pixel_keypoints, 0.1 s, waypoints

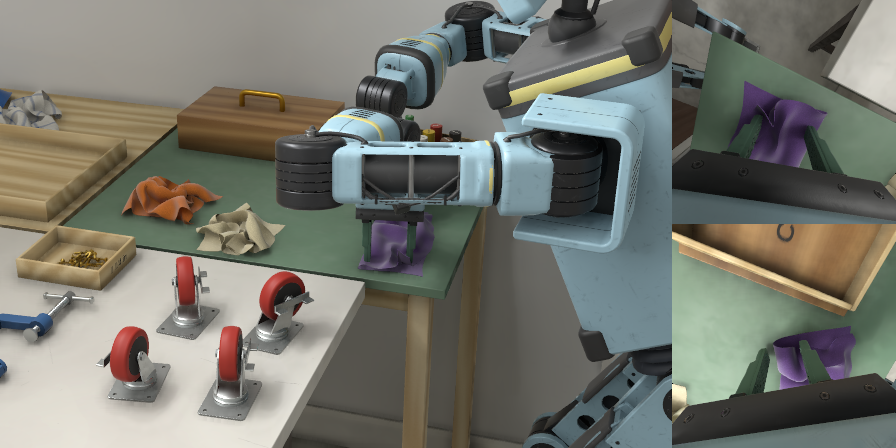R 78 -31 2028, -1 90 44, 100 -3 8, 43. L 88 51 1877, -1 90 44, -100 -5 7, 59. Base. Camera 1748, 1 -90 -44

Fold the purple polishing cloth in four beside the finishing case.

R543382500525474500559473500 L553447500530544500574546500 B500500500
